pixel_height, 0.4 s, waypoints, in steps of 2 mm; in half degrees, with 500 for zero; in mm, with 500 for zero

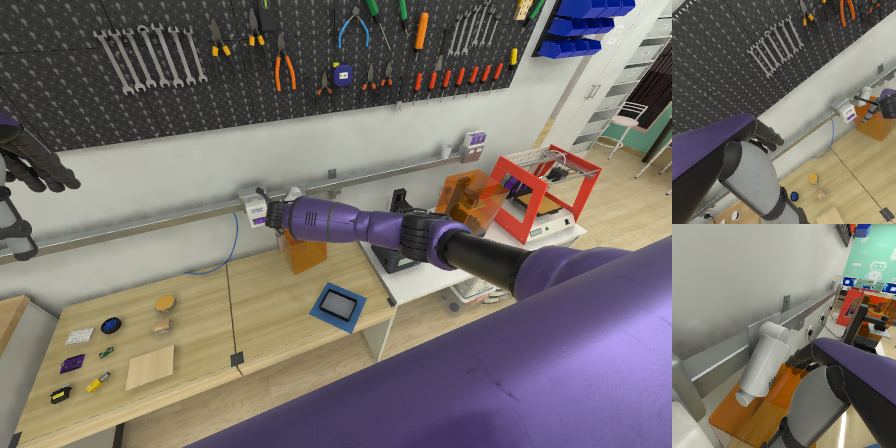R -155 825 861, -27 88 38, 82 0 58, 168, tips 30 -26 213, 37 188 216, 7 184 219, -22 183 213, -51 184 178. L -542 322 373, 0 100 0, 36 0 -93, 168, tips 26 19 216, 37 -182 218, 7 -183 219, -22 -184 213, -49 -181 180. Camera 1787, 0 69 72, 100 -1 0

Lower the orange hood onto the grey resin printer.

R298226492500499500500t491525504i499482506m500492501r501496501l503498501 L044208733500500500500
